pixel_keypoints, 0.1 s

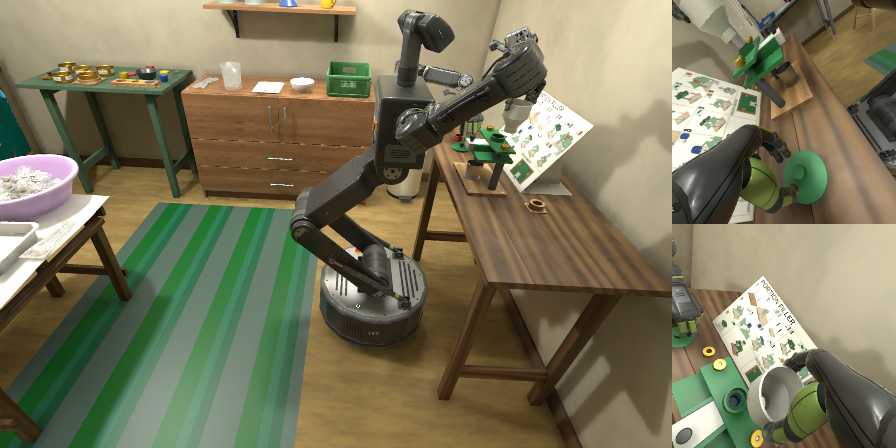R 600 -392 1185, -3 80 60, 91 -23 36, 77, tips 15 2 125, 24 94 126, 6 94 125, -10 43 55, -22 42 51. L 569 -389 1587, -2 80 60, -20 -59 78, 37, tips 15 -21 124, 24 -72 125, 6 -73 125, -9 -40 66, -21 -39 60. Base. Camera 1476, 3 -80 -60

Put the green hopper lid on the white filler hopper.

R682266525661324526679320522t501516501i499492501m500491500r500500500l500500500 L634327500t500500500i500499500m500500500r500500499l500500500 B500500500
